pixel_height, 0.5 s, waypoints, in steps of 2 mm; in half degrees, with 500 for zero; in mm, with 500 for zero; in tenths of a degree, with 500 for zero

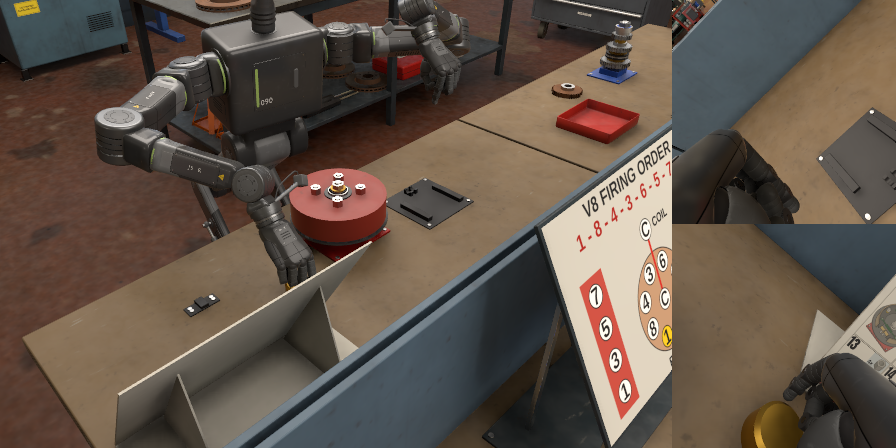R -97 790 907, 0 100 0, 65 0 -76, 46, tips 15 5 125, 15 88 126, 6 43 74, -10 40 66, -21 39 59. L 229 596 1360, 0 100 1, -56 -1 83, 0, tips 21 -44 81, 18 -48 125, 6 -44 74, -10 -40 66, -22 -39 60. Base. Camera 1639, -1 58 81, 100 3 0

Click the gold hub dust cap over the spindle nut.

R297282423500500500495t500503500i500496500m500500500r500500500l500500500 L434098521t501500500i500501500m500500500r500500501l500500500 B500500500
